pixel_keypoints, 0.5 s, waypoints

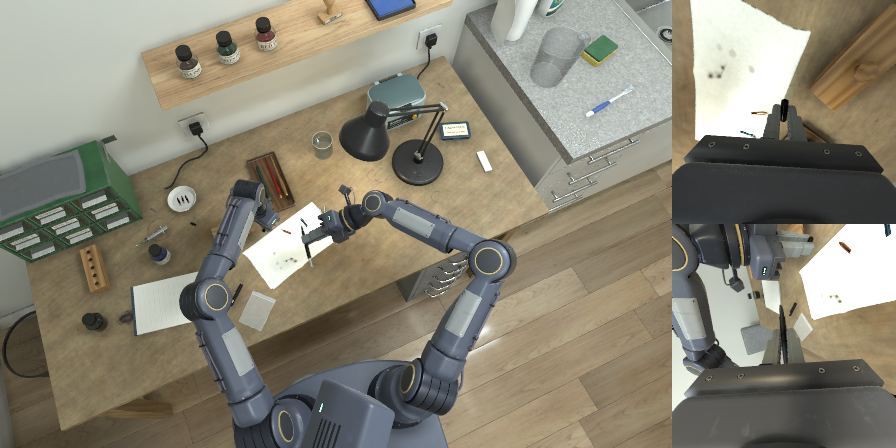R -76 42 1335, -83 41 39, 50 21 84, 9. L -213 6 1490, 7 39 92, -82 -50 28, 10. Base. Camera 1416, -2 -38 -92

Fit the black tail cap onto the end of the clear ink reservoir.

R508495500468520503473522498 L412472452428500451433497454 B500500500
